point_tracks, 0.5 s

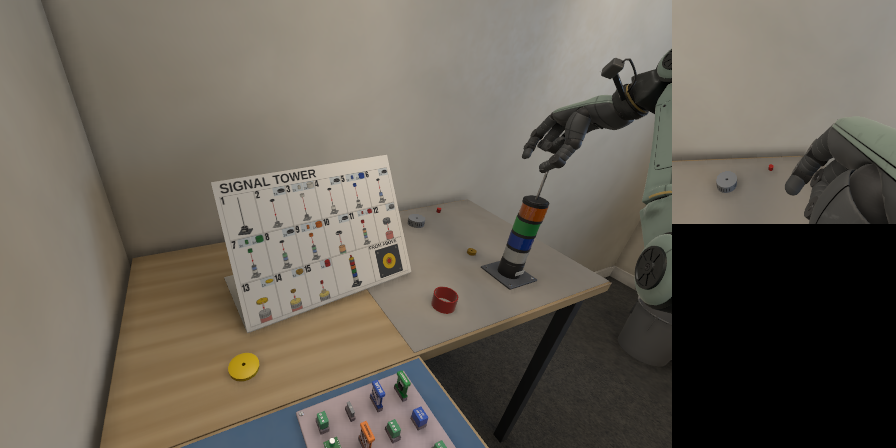R 437 -141 715, -48 74 47, 8 -49 87, 42, tips 18 15 144, 19 99 145, 8 53 87, -13 49 77. Base. Camera 515, 4 -87 -50
0: (580.5, 108.5, 0.659)
1: (541.7, 163.1, 0.688)
2: (528.9, 154.0, 0.742)
3: (0.018, 0.015, 0.144)
4: (0.019, 0.099, 0.145)
5: (0.008, 0.053, 0.087)
6: (-0.013, 0.049, 0.077)
base: (0.000, 0.000, 0.000)

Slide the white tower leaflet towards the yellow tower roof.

0: (515.4, 86.6, 0.689)
1: (488.0, 141.6, 0.704)
2: (471.1, 133.9, 0.756)
3: (0.019, 0.014, 0.144)
5: (0.008, 0.052, 0.088)
6: (-0.013, 0.049, 0.080)
